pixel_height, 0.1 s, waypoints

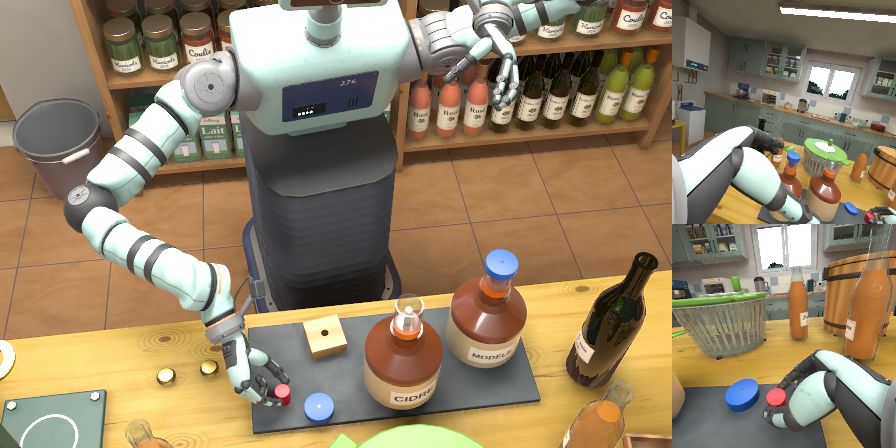R -95 1045 521, 74 65 -16, -21 0 -98, 13, tips 13 21 104, 13 57 105, 5 36 62. L 208 740 878, -59 49 -64, -67 15 73, 81, tips 13 10 103, 18 -89 104, 3 -89 105. Base. Camera 1085, 0 77 63, 100 1 0

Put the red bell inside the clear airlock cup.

R279390040500500500495t500502500i500496500m500500500 L472088344 B500500500
